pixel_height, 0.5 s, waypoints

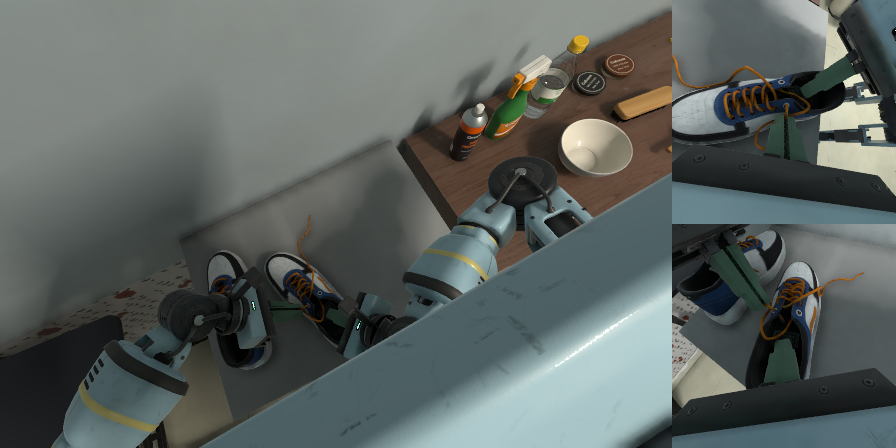R -77 657 41, -65 71 27, 39 0 92, 0. L -156 643 48, 62 78 7, 38 -22 -90, 3. Base. Camera 744, -11 94 33, 99 11 0

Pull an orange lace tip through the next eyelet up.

R327311103 L291311105495498511503 B500500500
